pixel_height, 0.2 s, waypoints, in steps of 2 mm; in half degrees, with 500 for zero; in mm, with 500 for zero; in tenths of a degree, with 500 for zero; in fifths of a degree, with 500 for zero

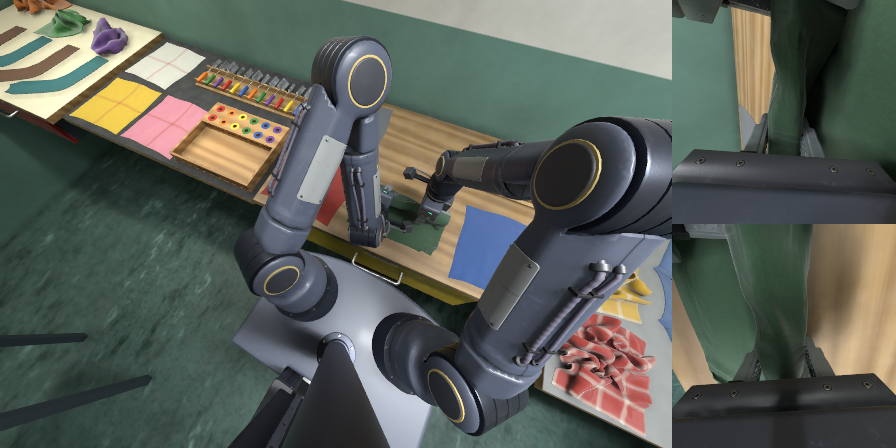R 261 626 310, 0 100 0, 44 0 90, 49. L 155 613 372, 38 51 77, -23 86 -46, 33. Base. Head 30 66. Camera 1463, 0 91 40, 100 0 0

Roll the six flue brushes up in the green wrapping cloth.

R421213418500500500499 L385193426500499500506 B500500500
